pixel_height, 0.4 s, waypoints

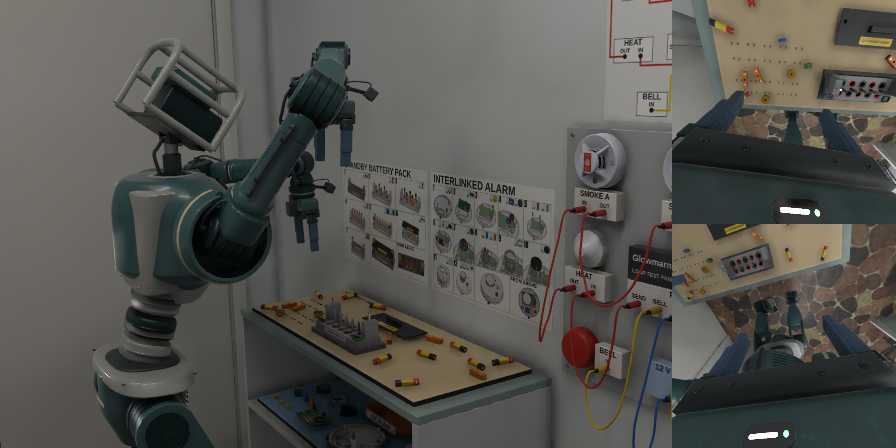R -14 174 1642, -4 100 0, 48 2 -88, 102. L -90 432 2007, 5 100 1, 35 -1 -94, 106. Base. Camera 646, -1 19 98, 100 3 0

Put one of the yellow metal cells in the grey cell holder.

R355190406494513528446 L323249177518483475446 B500500500
